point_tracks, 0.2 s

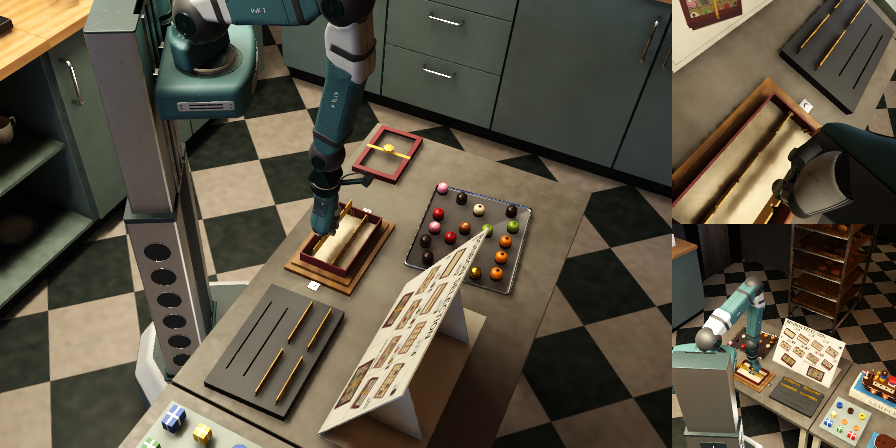R 0 1 1621, 27 18 95, -44 90 -5, 0, tips 16 52 120, 20 39 68, 3 49 121. Base. Camera 1231, 2 -70 -71
0: (320.1, 213.1, 1.507)
1: (337.0, 219.5, 1.621)
2: (333.1, 227.2, 1.620)
3: (0.016, 0.052, 0.120)
4: (0.020, 0.039, 0.068)
5: (0.003, 0.049, 0.121)
base: (0.000, 0.000, 0.000)

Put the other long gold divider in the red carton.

0: (321.4, 213.4, 1.508)
1: (338.4, 220.1, 1.622)
2: (334.4, 227.7, 1.621)
3: (0.010, 0.059, 0.116)
4: (0.020, 0.038, 0.068)
5: (0.004, 0.049, 0.121)
